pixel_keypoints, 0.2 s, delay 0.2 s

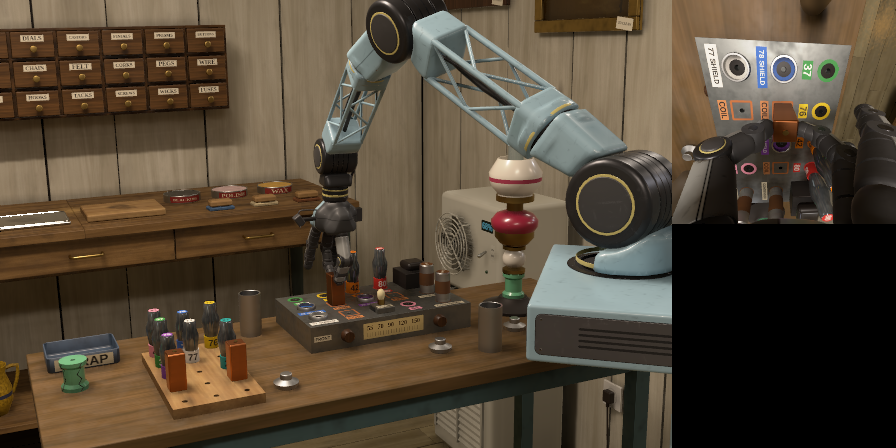R -2 114 2000, 0 97 26, -37 -24 90, 26, tips 0 -24 174, 30 100 175, 0 25 177, -30 96 176. Base. Camera 669, -3 -98 -21

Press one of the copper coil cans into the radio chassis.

R498497500502575502495567498t500499500i500500500m500499501r500500500
